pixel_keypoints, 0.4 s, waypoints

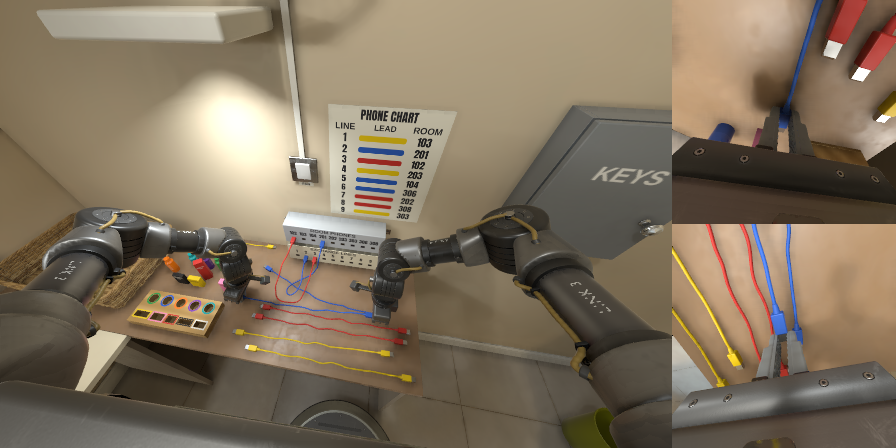R 133 295 724, 0 70 72, 17 -70 69, 10. L -340 260 805, -22 65 72, -16 71 -69, 14. Base. Camera 1571, 0 -70 -72

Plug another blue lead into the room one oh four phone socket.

R546613458541644468540634459 L398583462400611472402603461 B500500500
